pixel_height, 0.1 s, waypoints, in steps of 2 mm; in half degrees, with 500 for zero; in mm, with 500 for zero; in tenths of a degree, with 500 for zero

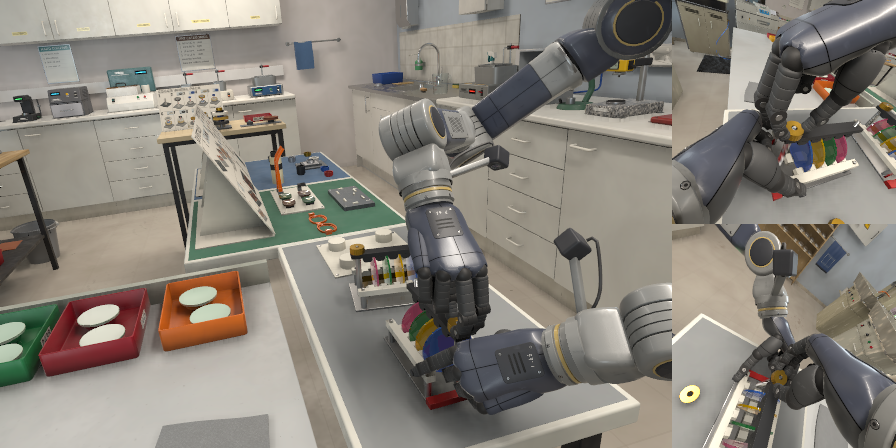R 121 311 476, 0 100 0, 16 0 -99, 17, tips 14 30 124, 24 62 125, 6 62 125, -10 40 61, -21 40 55. L 121 377 479, -21 64 74, 97 1 26, 61, tips 16 4 125, 16 -99 126, 6 -45 63, -11 -43 56, -22 -42 51. Base. Camera 1274, -3 35 94, 100 8 0

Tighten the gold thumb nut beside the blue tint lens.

R458318481500547500485t503515495i499493499m500493498r500500498l500500498 L456362448501500499485t499466500i501538501m500501500r501501500l500500500 B500500500
